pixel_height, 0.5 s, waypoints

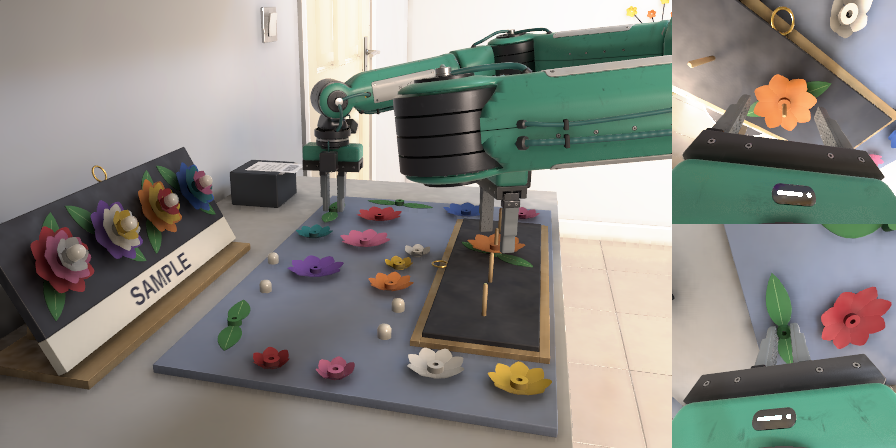R -11 384 1233, 0 100 -2, 98 0 -22, 18. L 248 356 973, 0 100 -1, -10 1 99, 90. Base. Camera 418, -1 33 95, 100 2 0

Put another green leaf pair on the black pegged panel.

R348194068501478500496 L499218104500500501485 B500500500
